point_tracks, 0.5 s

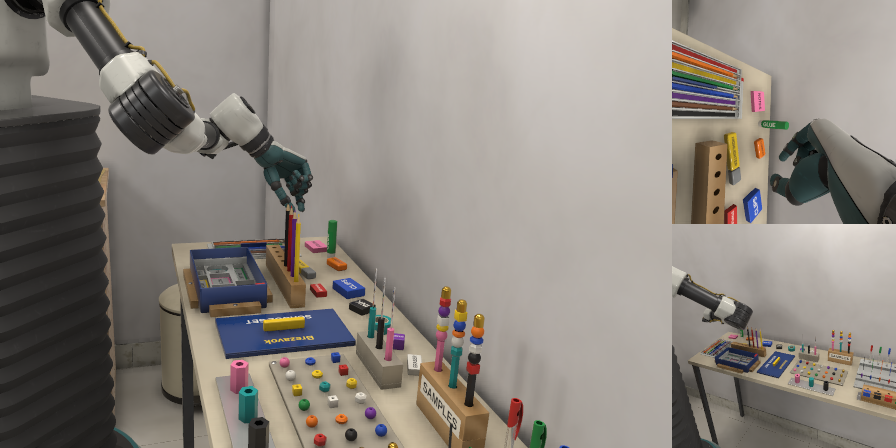R -84 -37 1319, 38 92 -12, 50 -10 86, 10, tips 15 29 124, 15 65 125, 6 43 74, -10 41 66, -22 39 59. Base. Camera 494, 5 -95 -29
0: (273.3, 153.1, 1.334)
1: (290.6, 205.7, 1.307)
2: (298.6, 204.7, 1.332)
3: (0.015, 0.029, 0.124)
4: (0.015, 0.065, 0.125)
5: (0.006, 0.043, 0.074)
6: (-0.010, 0.041, 0.066)
7: (-0.022, 0.039, 0.059)
base: (0.000, 0.000, 0.000)

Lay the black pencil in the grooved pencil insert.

0: (257.0, 168.7, 1.301)
1: (274.7, 210.2, 1.229)
2: (288.0, 208.6, 1.245)
3: (0.016, 0.028, 0.124)
4: (0.015, 0.064, 0.125)
5: (0.006, 0.044, 0.074)
6: (-0.010, 0.041, 0.065)
7: (-0.021, 0.039, 0.059)
